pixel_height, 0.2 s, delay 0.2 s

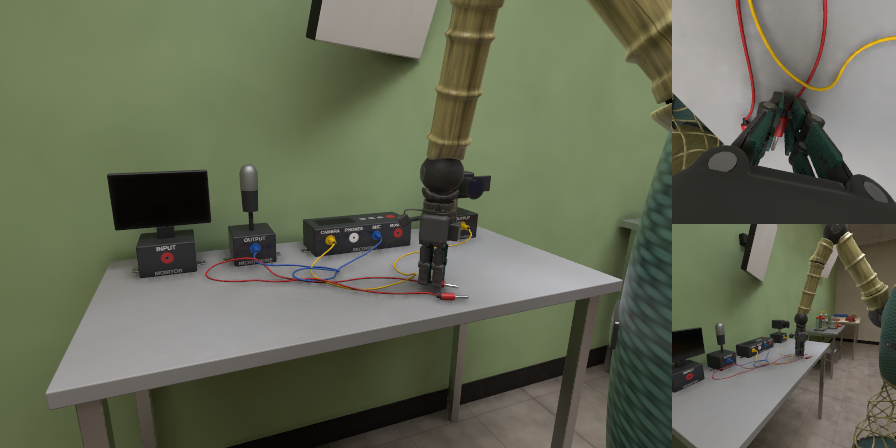R 213 342 825, -2 100 2, 45 0 89, 13. Base. Camera 372, 0 26 97, 100 0 0

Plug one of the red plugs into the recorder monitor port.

R430248086511460506487 B500500500
